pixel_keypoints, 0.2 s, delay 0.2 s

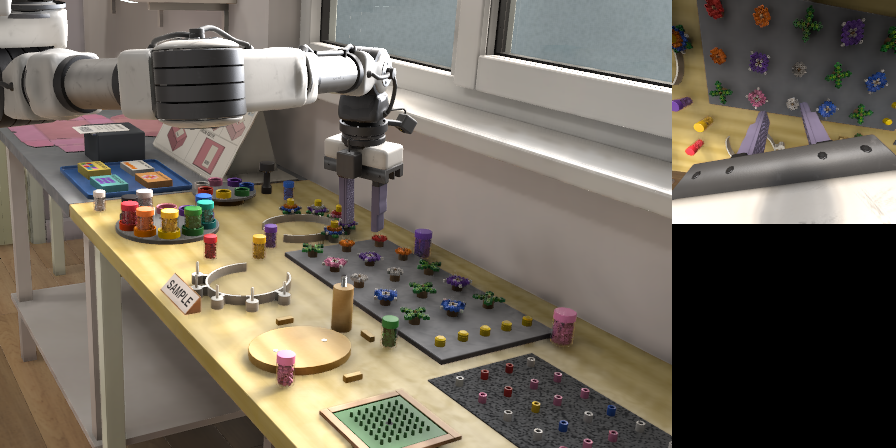R 40 -8 1262, 0 93 38, 79 23 -57, 44. Base. Camera 488, 5 -95 -31

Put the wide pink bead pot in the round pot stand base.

R589395453570505458606523453 B500500500
